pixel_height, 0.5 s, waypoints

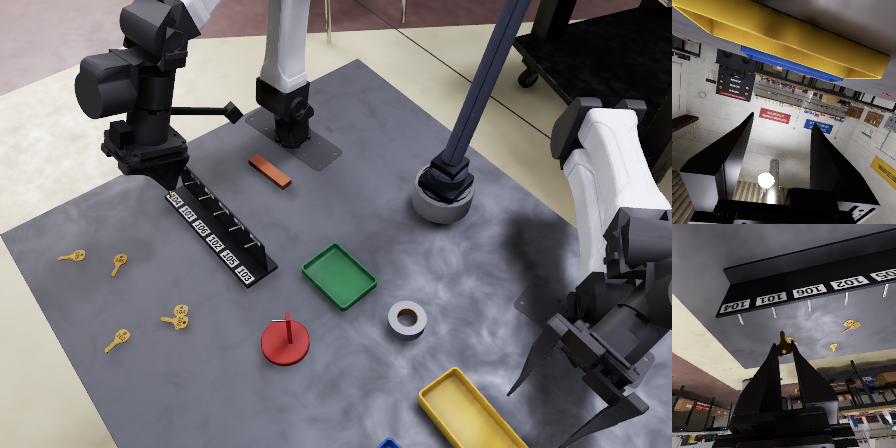R -249 685 607, -25 93 -25, 67 -2 -74, 19. L 244 681 245, -76 25 -60, 63 7 -77, 75. Camera 789, 1 79 61, 100 -1 0

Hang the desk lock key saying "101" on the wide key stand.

R177186078503502499498
